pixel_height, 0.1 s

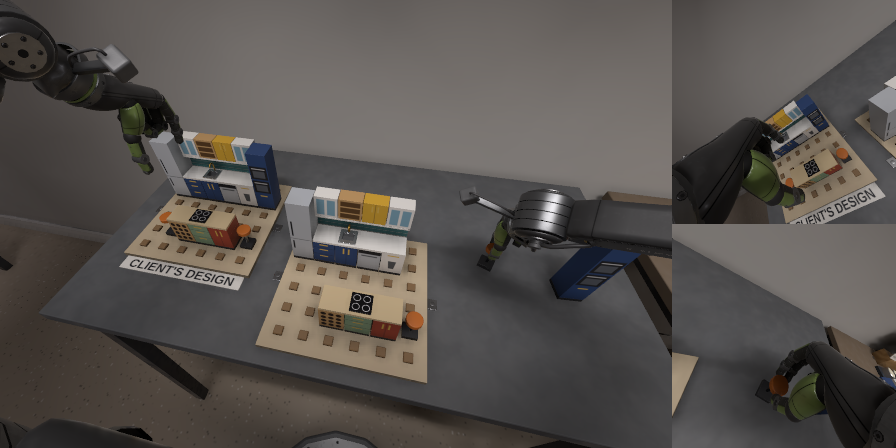R 337 487 380, 0 100 1, 57 -1 82, 24, tips 15 27 124, 24 67 125, 6 65 125, -10 41 57, -21 40 52. L -295 281 432, 1 100 -1, -19 0 -98, 51, tips 15 -2 125, 15 -92 126, 7 -43 74, -10 -41 66, -22 -39 59. Base. Head 12 47. Camera 575, 0 73 68, 100 0 0

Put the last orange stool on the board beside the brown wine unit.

R499238128500499500485t501512497i499493498m500494498r500501499l500500500 L162149294500500500499t501499500i500500500m500500501r500500500l500500500 B500500500
